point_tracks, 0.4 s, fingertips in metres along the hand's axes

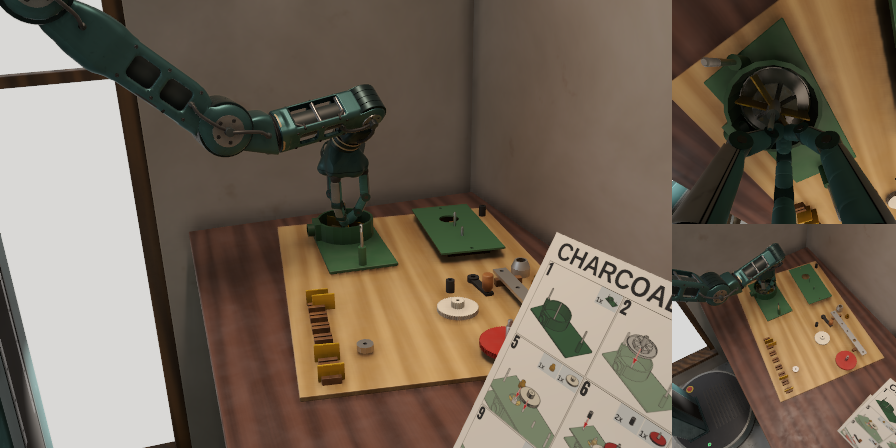R 20 -14 1392, 5 93 37, 61 26 -75, 0, tips 0 -7 153, 5 3 151, -6 3 153. Base. Camera 562, -5 -93 -37
0: (341.8, 158.2, 1.348)
1: (341.7, 214.8, 1.399)
2: (347.9, 217.3, 1.384)
3 thumb: (0.000, -0.007, 0.153)
4 index: (0.005, 0.003, 0.151)
5 middle: (-0.006, 0.003, 0.153)
base: (0.000, 0.000, 0.000)

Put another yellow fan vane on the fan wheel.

0: (341.4, 154.0, 1.344)
1: (339.7, 210.3, 1.399)
2: (349.2, 214.1, 1.376)
3 thumb: (0.000, 0.010, 0.143)
4 index: (-0.013, -0.007, 0.140)
5 middle: (0.015, -0.009, 0.139)
